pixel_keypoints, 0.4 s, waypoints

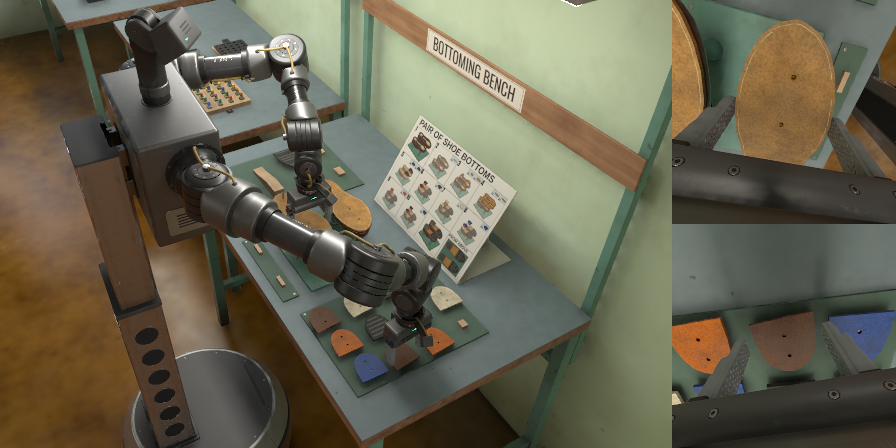R 168 310 1582, 0 75 66, -81 38 -44, 79. L -69 -1 1768, 0 75 66, -87 33 -37, 99. Base. Camera 1315, 0 -75 -66

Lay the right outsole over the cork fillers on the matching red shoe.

R571639500 L472446500452510499495487501 B500500500
